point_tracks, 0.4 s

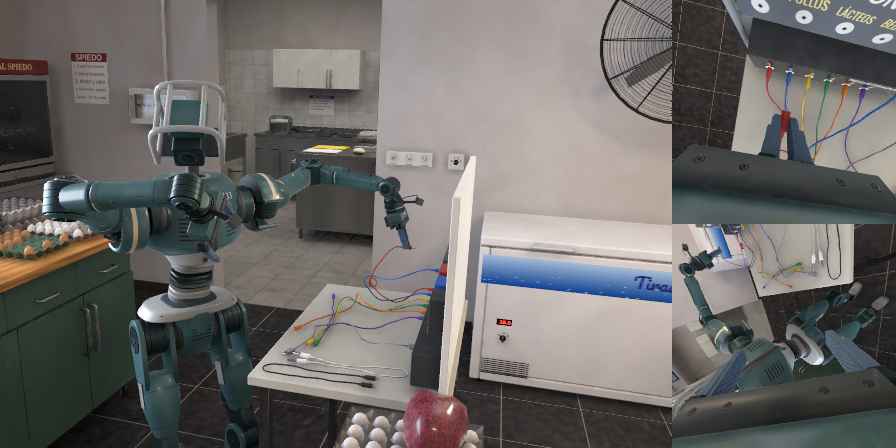R -264 24 1363, 16 42 89, -20 90 -39, 110. L 240 72 2017, 29 95 13, -29 22 -93, 10. Base. Camera 771, 2 -97 -24
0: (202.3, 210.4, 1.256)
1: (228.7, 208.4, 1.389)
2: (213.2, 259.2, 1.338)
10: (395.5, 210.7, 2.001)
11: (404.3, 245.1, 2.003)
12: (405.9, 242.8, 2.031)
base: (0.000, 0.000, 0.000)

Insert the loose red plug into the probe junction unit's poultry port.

0: (202.4, 210.5, 1.256)
1: (228.8, 208.5, 1.388)
2: (213.3, 259.3, 1.338)
10: (422.6, 216.6, 1.978)
11: (432.0, 250.9, 1.986)
12: (432.6, 249.2, 2.005)
